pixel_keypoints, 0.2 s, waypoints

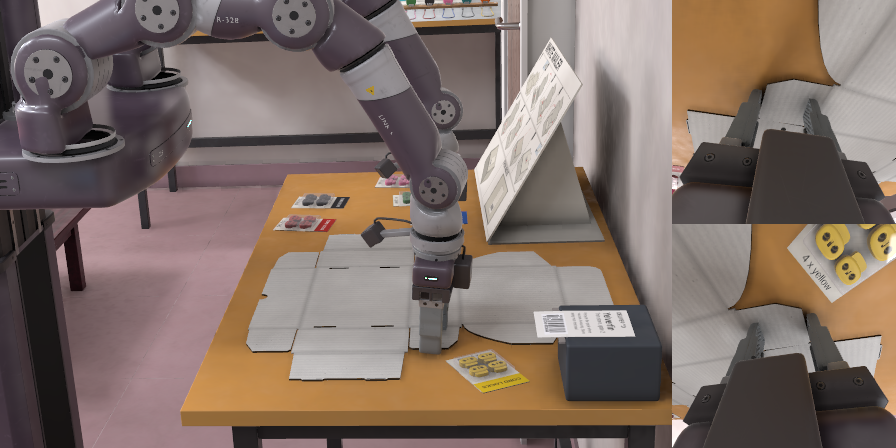R 131 145 1500, 1 90 44, -21 43 -88, 53. L 160 37 1807, -2 97 23, 4 23 -97, 52. Base. Camera 652, -5 -94 -33

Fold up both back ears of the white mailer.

R606535500597631501594672503 L606420497598536498596521496 B500500500
